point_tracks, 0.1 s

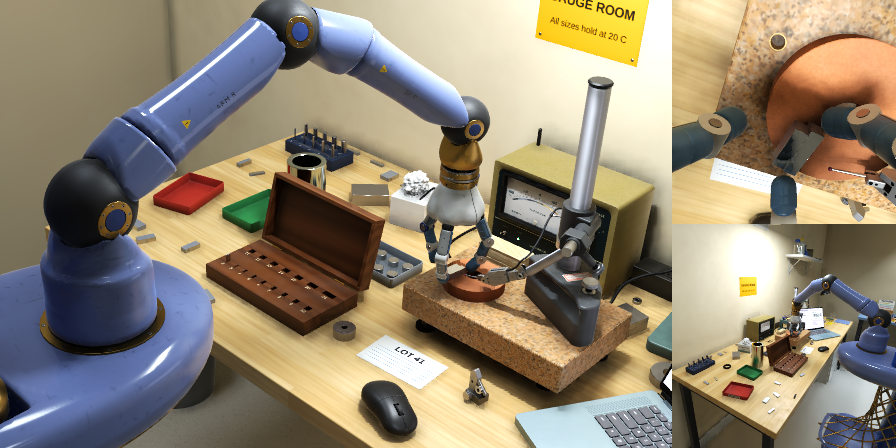R 184 65 1585, -3 87 49, 61 40 -68, 52, tips 0 -34 147, 30 17 147, -29 17 147. Base. Camera 942, 3 -87 -48
0: (455.5, 197.7, 1.527)
1: (433.7, 254.0, 1.610)
2: (464.4, 273.2, 1.561)
3: (0.000, -0.034, 0.147)
4: (0.030, 0.017, 0.147)
5: (-0.029, 0.017, 0.147)
base: (0.000, 0.000, 0.000)

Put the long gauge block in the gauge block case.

0: (455.6, 197.6, 1.527)
1: (434.7, 254.5, 1.608)
2: (463.5, 272.4, 1.562)
3: (0.000, -0.030, 0.147)
4: (0.027, 0.015, 0.147)
5: (-0.027, 0.016, 0.147)
